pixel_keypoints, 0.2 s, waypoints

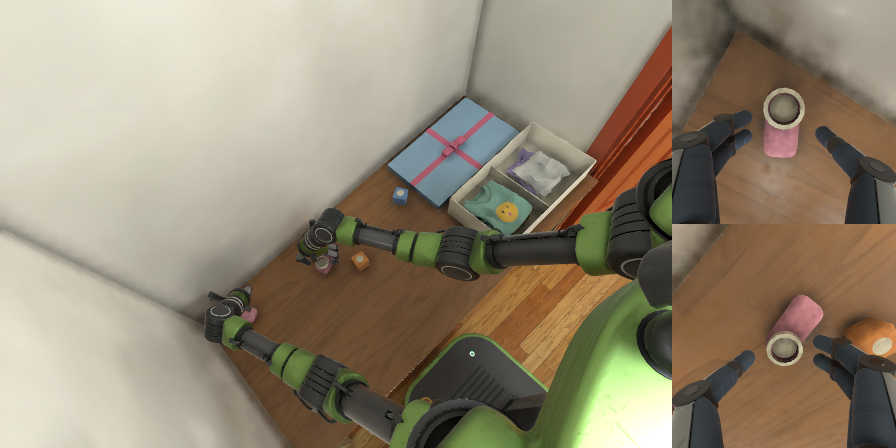R -48 114 1290, 17 43 89, 98 -18 -10, 64, tips 0 -41 145, 12 40 147, -12 40 147. L -296 265 1276, -12 33 94, 39 -86 35, 69, tips 0 44 146, 12 -43 147, -12 -43 147. Base. Camera 1257, -15 -43 -89

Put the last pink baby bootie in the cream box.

R478536519471560517500553517t500500500i500501500m500501500 L402620523413607522398649520t500500500i500500500m500500500 B500500500
